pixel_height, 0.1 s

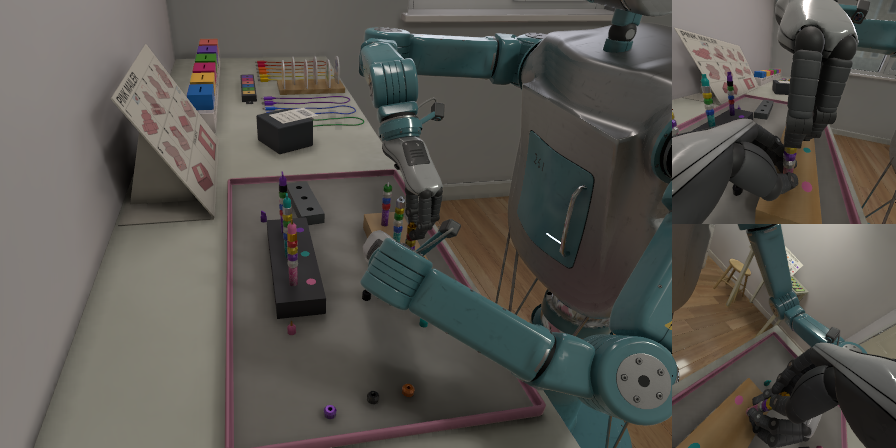R 136 412 648, 0 100 1, 29 1 -96, 3, tips 16 39 123, 23 53 123, 6 60 126. L 133 483 645, 57 67 48, 64 1 -77, 6, tips 14 -37 123, 24 -56 125, 7 -60 126. Base. Camera 547, 1 54 84, 100 -3 0

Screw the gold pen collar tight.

R415225135500546500497t500512496i500498499m499489495 L408262064500500500494t503486495i498507498m499509496
